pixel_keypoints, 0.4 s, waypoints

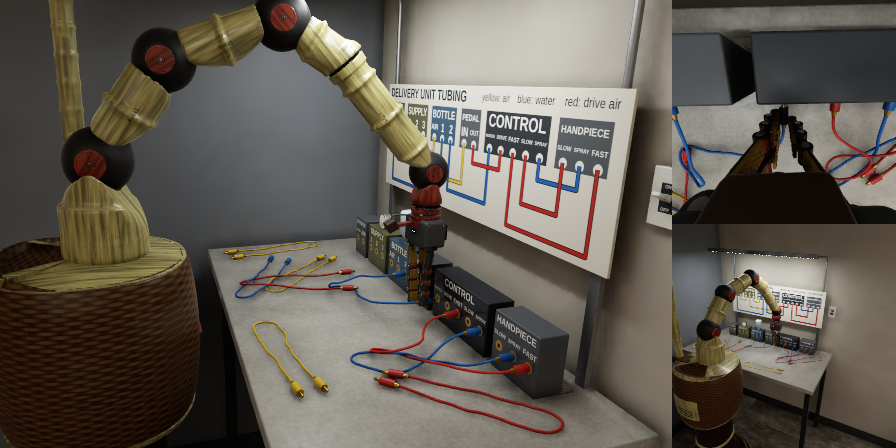R 187 158 1176, -2 97 25, 34 24 -91, 13. Base. Camera 516, 2 -97 -26

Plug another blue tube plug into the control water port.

R586526503580601498585606509
